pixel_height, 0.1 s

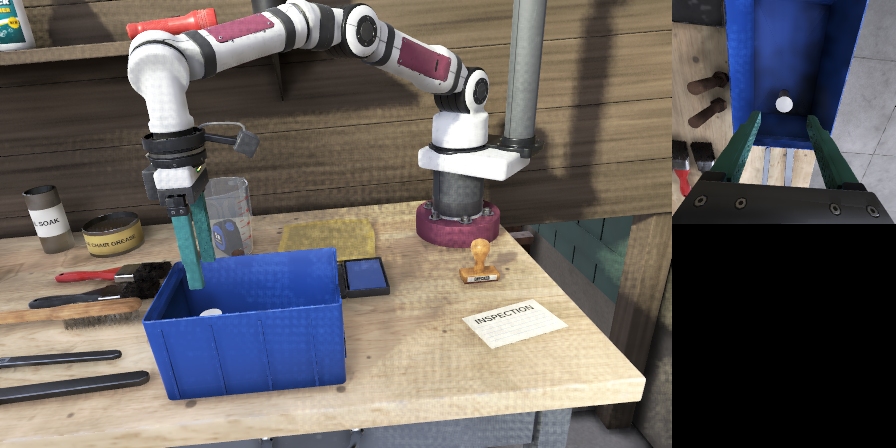R -194 273 519, -1 100 0, 5 0 -100, 59. Camera 426, -3 40 91, 100 8 0

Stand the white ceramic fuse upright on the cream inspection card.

R201264153500500500500
